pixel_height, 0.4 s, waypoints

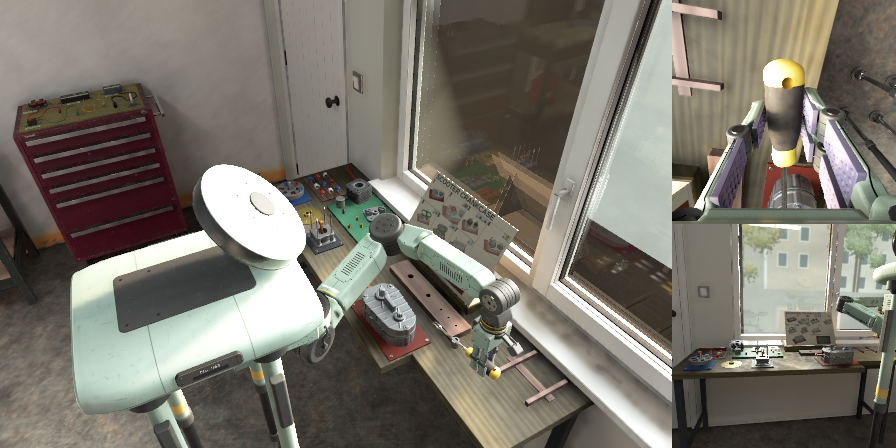R 343 1044 762, 0 100 0, -83 0 -56, 32. Base. Camera 1209, -3 60 80, 100 4 0

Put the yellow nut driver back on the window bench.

R479382075500499500469 B500500500
